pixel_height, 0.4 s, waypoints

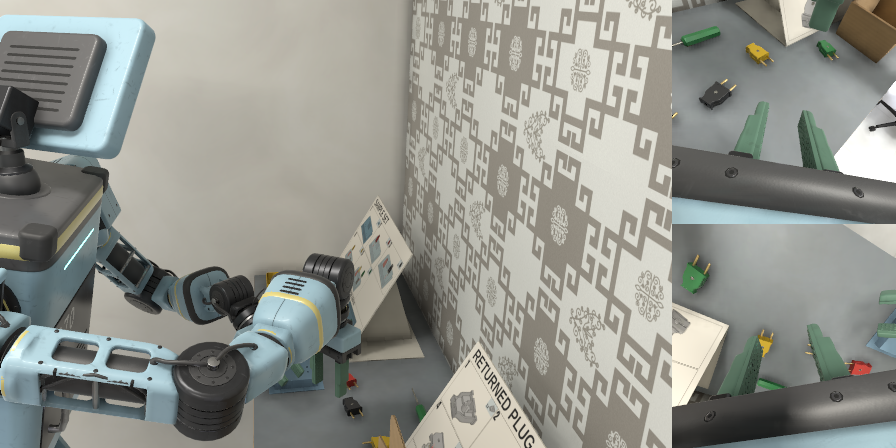R -9 660 962, 1 100 0, -71 1 70, 48. L -86 710 1062, 61 53 -59, -70 0 -71, 32. Base. Camera 812, 0 35 94, 100 -1 0

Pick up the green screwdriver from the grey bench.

R328382151500500500500 L289373101500501500500 B534503617
